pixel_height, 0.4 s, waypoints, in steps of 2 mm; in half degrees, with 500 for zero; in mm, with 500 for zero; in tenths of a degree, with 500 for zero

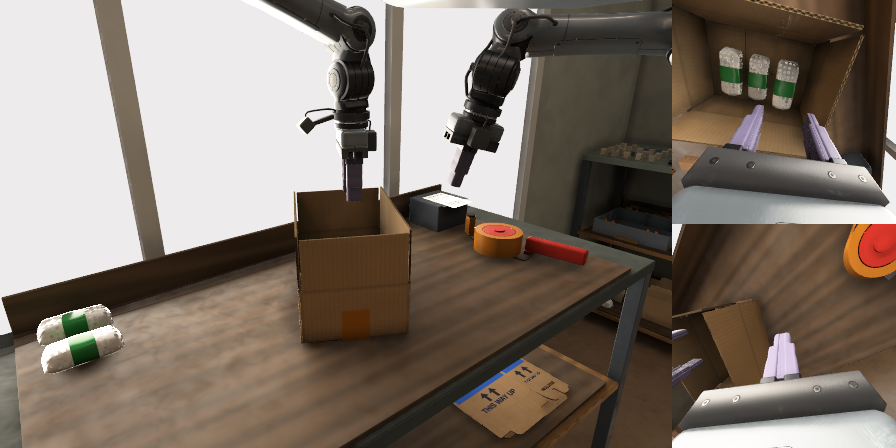R 233 238 874, -27 96 8, 96 26 9, 0. L 25 248 850, 0 100 1, -10 -1 100, 56. Base. Camera 1325, -1 35 94, 100 3 0

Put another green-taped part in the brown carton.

R455178544 L303187549499487500515 B500500500
